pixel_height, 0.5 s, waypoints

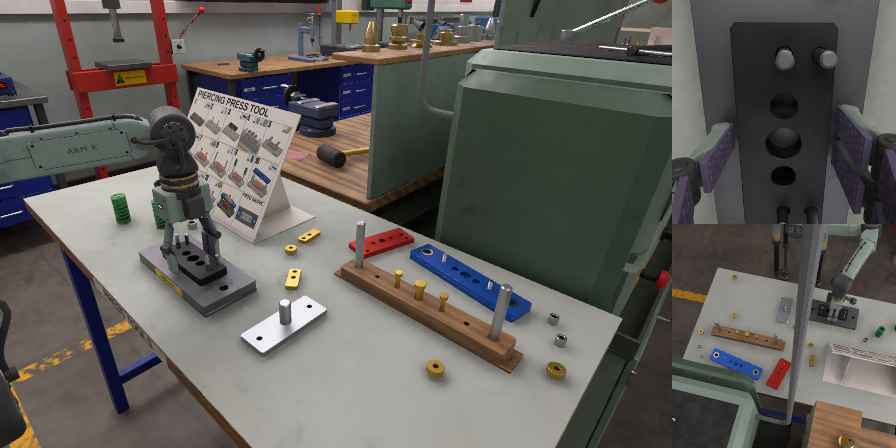R -267 440 682, 0 100 0, 68 0 73, 68. Base. Camera 485, 1 47 88, 100 -2 0

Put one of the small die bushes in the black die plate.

R210235101500505501500 B500500500
